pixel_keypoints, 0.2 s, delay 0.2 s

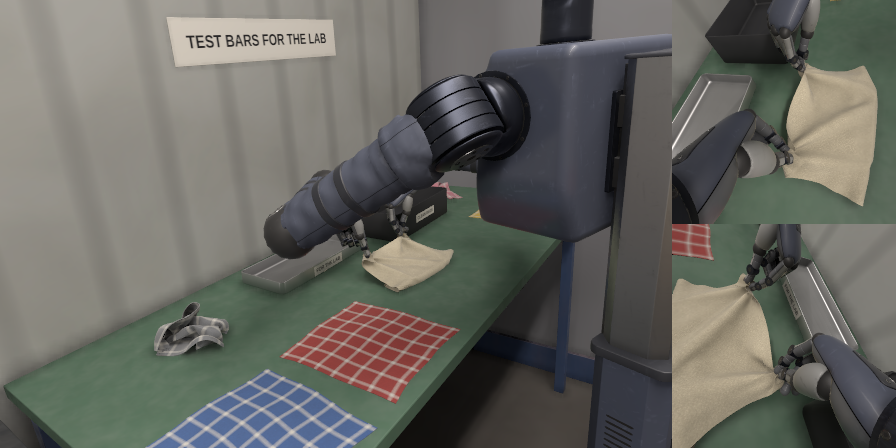R 195 16 1374, 20 95 22, -97 23 -10, 0, tips 16 59 120, 24 63 126, 5 40 121, -13 48 122, -27 51 109. L 78 73 1231, 40 91 4, -10 9 -99, 0, tips 15 -47 124, 15 -61 126, 7 -45 63, -10 -43 56, -22 -42 51. Base. Camera 530, -9 -95 -31

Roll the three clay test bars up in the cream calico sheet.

R558460512569518512561521511t504523485i496480492m500498499r500500500l500500500 L508491513527556510527554516t504466480i507537480m500500500r500500500l501501501 B500500500
